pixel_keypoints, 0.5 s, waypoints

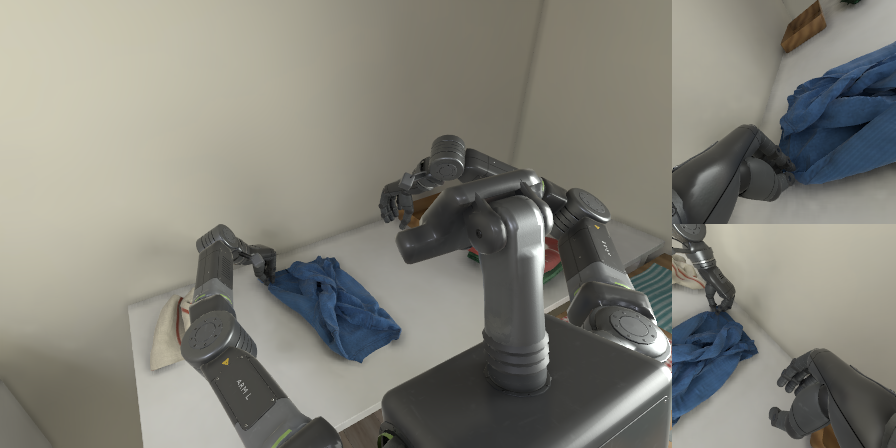R 146 -8 936, 1 84 55, -66 -41 63, 28, tips 15 25 124, 21 69 125, 4 68 125, -12 69 122, -27 71 109. L -185 153 1046, 9 81 57, -54 52 -66, 0, tips 15 -40 125, 22 -52 126, 2 -48 125, -13 -47 122, -27 -49 109. Base. Camera 675, -5 -86 -51

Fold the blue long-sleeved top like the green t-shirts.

R562428500567501498550487503t500500500i500501500m500500500r500500500l500499500 L429519497431576493435570494t505462480i496522489m502509495l499501500 B500500500
